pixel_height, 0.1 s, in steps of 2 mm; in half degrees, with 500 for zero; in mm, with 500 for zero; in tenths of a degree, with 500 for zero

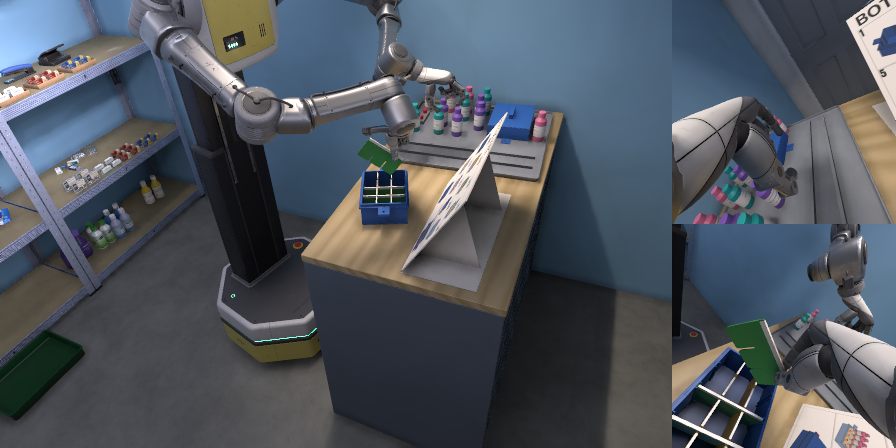R 96 728 1207, 1 99 12, 9 -12 99, 0, tips 18 45 133, 18 58 135, 7 48 68, -11 47 60. L 289 701 1430, 32 95 -6, -94 32 10, 38, tips 13 -14 128, 16 -88 129, 7 -47 80, -11 -43 72. Base. Camera 1700, -7 62 78, 99 11 0

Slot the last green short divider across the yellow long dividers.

R394155486500500500501t503529486i506470483m500499500r500500500 L447096503499480517501t500500500m500500500r500500500 B500500500
